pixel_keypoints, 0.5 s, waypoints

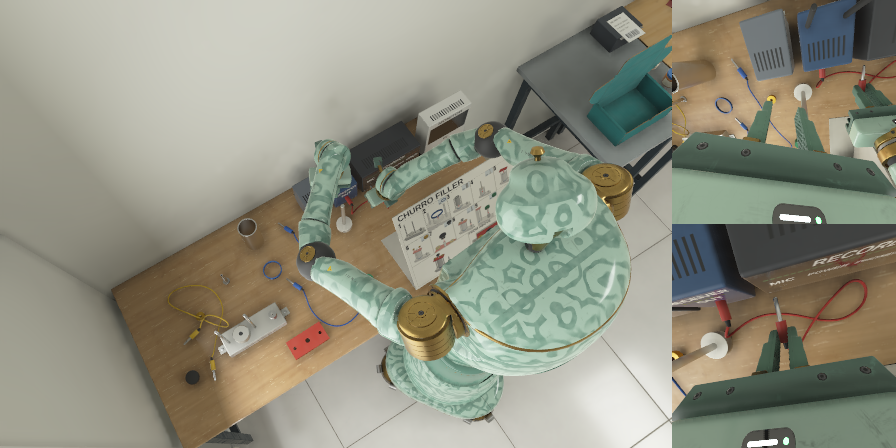R 135 -83 1716, -10 14 99, 85 -50 15, 12. L -23 -87 1580, -7 40 91, 99 -8 11, 32. Base. Camera 1624, -5 -38 -92

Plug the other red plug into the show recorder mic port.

R549451506538464506544459505 L493423500 B500500500
